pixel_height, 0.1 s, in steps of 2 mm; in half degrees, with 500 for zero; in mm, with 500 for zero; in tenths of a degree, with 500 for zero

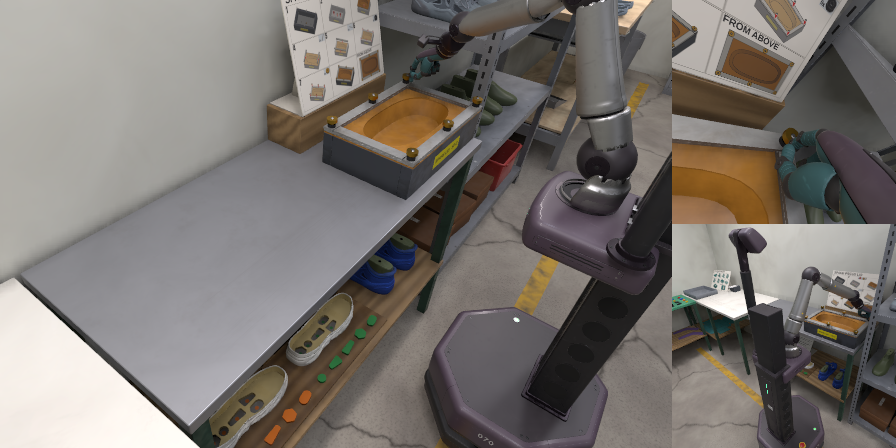R 301 558 1350, 0 100 1, -39 -1 92, 0, tips 33 78 95, 21 101 123, 5 40 64, -10 38 58, -22 38 54. Base. Camera 1509, 4 64 77, 100 -7 0

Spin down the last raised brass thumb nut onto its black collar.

R416083475500498500500t500500500i508503499m500500500r500500501l500500500 B500500501
